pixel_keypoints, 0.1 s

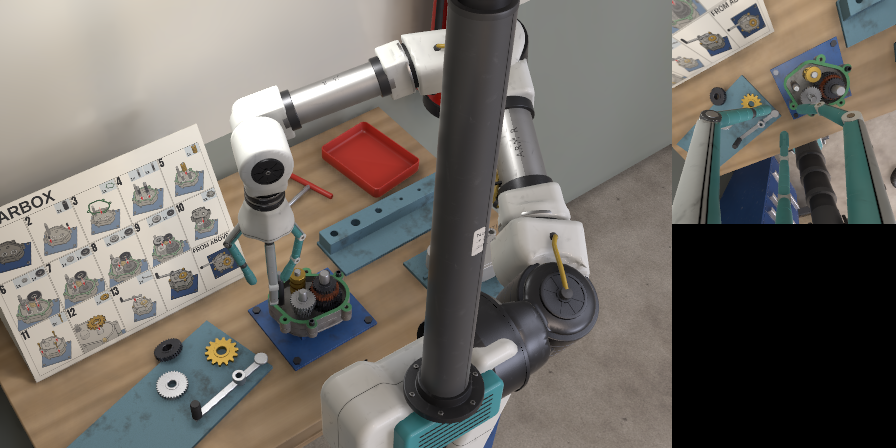R -108 99 1515, -2 67 74, 94 26 -22, 45, tips 0 -29 199, 25 14 199, -25 15 199. Base. Camera 1342, 1 -68 -74

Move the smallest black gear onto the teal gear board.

R474487518459548519490572515t500500500i499500500m500500500 B500500500
